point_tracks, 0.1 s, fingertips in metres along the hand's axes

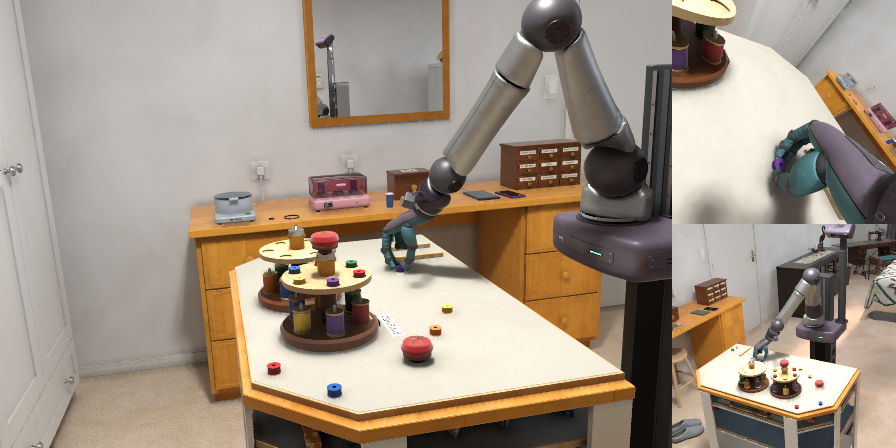R 145 90 1358, 5 97 23, -75 -11 65, 16, tips 15 31 124, 24 62 125, 6 63 125, -10 40 65, -21 39 59. Base. Camera 432, -5 -97 -23
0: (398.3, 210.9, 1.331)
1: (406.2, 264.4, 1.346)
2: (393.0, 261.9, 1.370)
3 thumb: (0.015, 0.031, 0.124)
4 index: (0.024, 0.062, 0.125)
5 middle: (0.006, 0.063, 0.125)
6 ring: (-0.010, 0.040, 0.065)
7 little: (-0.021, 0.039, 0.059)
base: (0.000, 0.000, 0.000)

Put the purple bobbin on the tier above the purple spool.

0: (396.0, 203.8, 1.323)
1: (401.1, 257.2, 1.343)
2: (393.6, 255.8, 1.357)
3 thumb: (0.015, 0.036, 0.123)
4 index: (0.024, 0.059, 0.125)
5 middle: (0.006, 0.060, 0.124)
6 ring: (-0.010, 0.040, 0.063)
7 little: (-0.020, 0.039, 0.057)
